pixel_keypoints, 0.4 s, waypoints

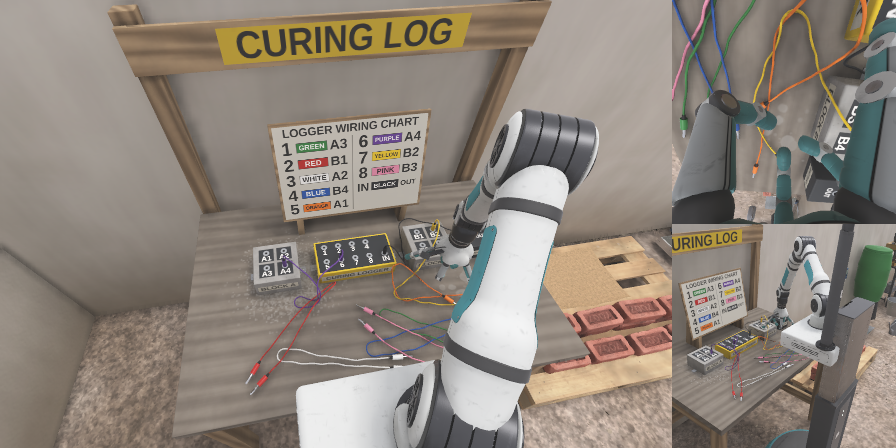R 340 142 997, 0 65 76, 60 -61 52, 36, tips 0 -27 133, 113 -37 129, 15 20 133, -15 20 133, -113 -37 129. Base. Camera 976, 0 -64 -76

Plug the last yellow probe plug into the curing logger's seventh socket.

R631530517613566525626560505t500506498i499500501m497497498r502497498l500500500 B500500500
